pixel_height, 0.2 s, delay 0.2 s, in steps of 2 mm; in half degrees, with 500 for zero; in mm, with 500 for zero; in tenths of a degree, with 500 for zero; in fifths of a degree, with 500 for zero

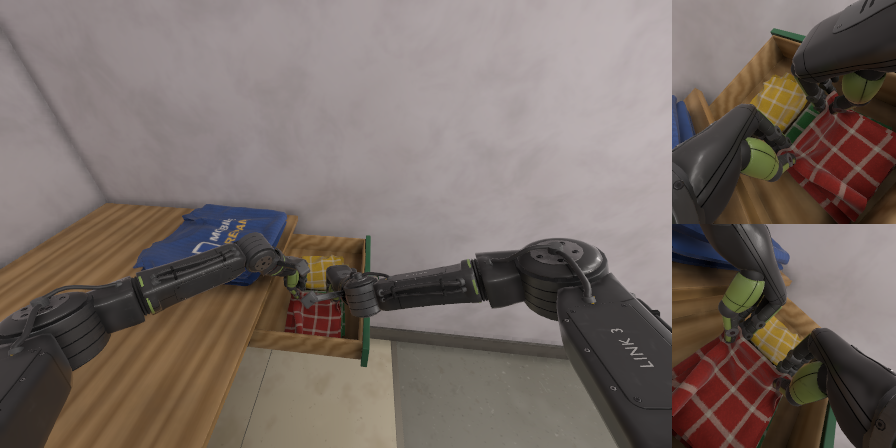R -11 563 450, -15 97 20, -20 -23 95, 0, tips 14 36 124, 21 48 125, 4 48 125, -13 47 122, -28 49 109. L -100 565 458, 4 99 -13, -43 -10 -90, 0, tips 15 -35 124, 21 -49 125, 5 -47 126, -13 -47 122, -28 -49 109. Base. Head 0 36. Camera 1317, 0 59 81, 100 0 0

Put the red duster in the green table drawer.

R331293371500500500500t506538479i497477487m501490494r500500500 L299290371500500500500t505460479i497524487m500511493r500500500l500499500 B500500500 E500501
